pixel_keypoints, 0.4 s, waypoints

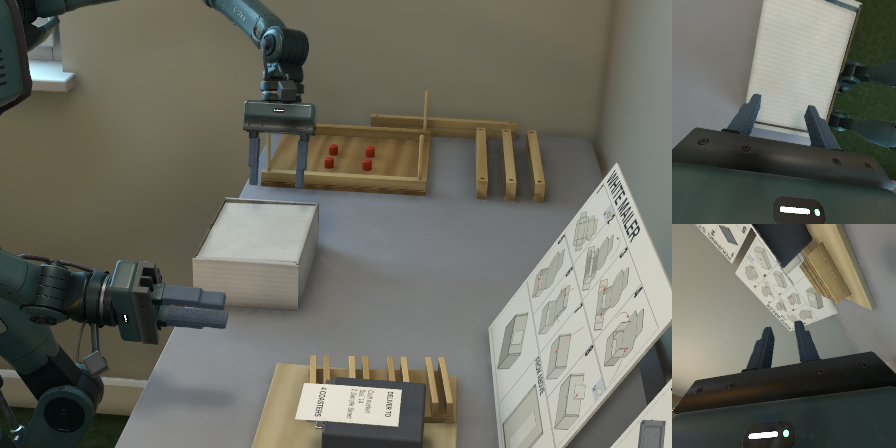R -146 105 1363, 99 9 -6, -1 63 78, 30. L -94 -71 1773, -6 100 1, -99 -6 8, 62. Base. Camera 1575, 2 -92 -40

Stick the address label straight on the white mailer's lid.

R313673427418665431416722419 L449318506419427504470432504 B500500500
